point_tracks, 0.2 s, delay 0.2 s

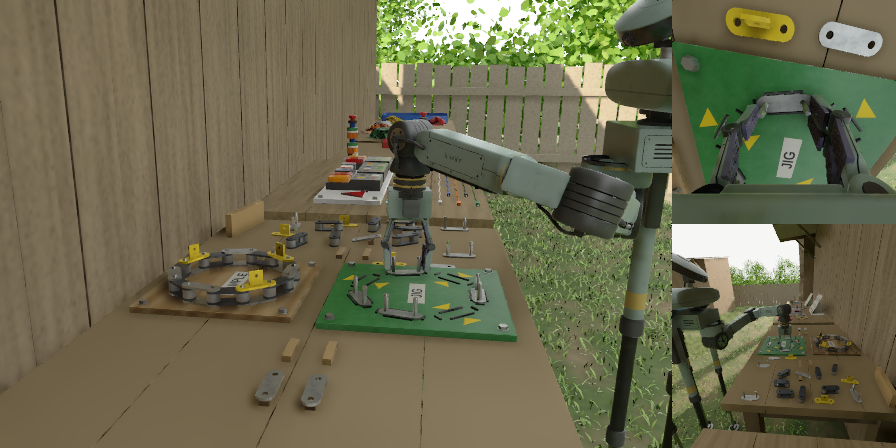R 142 74 1206, 0 97 25, 100 1 0, 64. Base. Camera 412, 0 -97 -25
0: (407.9, 201.3, 1.176)
1: (384.9, 259.6, 1.206)
2: (426.7, 259.9, 1.206)
base: (0.000, 0.000, 0.000)

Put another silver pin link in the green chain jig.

0: (407.8, 198.7, 1.175)
1: (383.5, 257.2, 1.205)
2: (428.2, 257.4, 1.205)
